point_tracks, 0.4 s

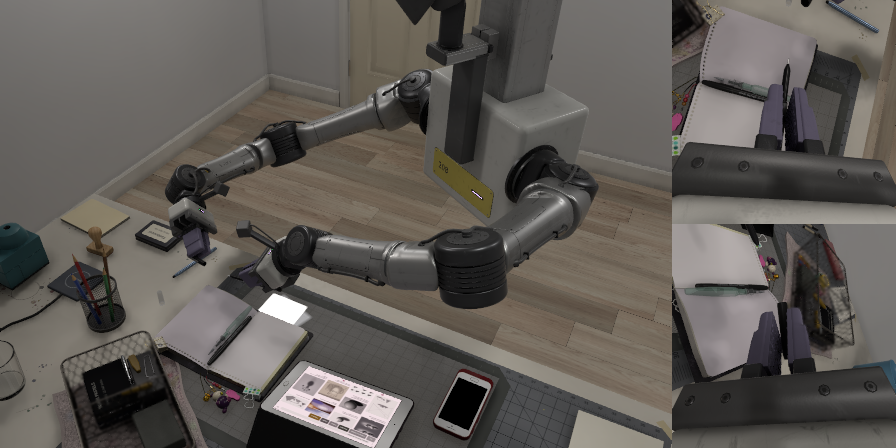R -286 54 1351, 28 80 -52, -47 -36 -81, 10. L -168 102 1282, -71 34 62, 36 -58 73, 8. Base. Camera 1037, -1 -79 -62
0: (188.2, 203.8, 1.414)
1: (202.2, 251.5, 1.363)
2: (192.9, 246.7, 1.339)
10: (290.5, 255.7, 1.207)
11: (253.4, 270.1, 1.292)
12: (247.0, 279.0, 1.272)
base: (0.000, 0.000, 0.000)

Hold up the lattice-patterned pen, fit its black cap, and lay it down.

0: (197.3, 208.8, 1.386)
1: (217.9, 255.4, 1.339)
2: (214.0, 251.9, 1.321)
10: (288.8, 253.8, 1.197)
11: (253.7, 266.4, 1.286)
12: (248.1, 272.5, 1.272)
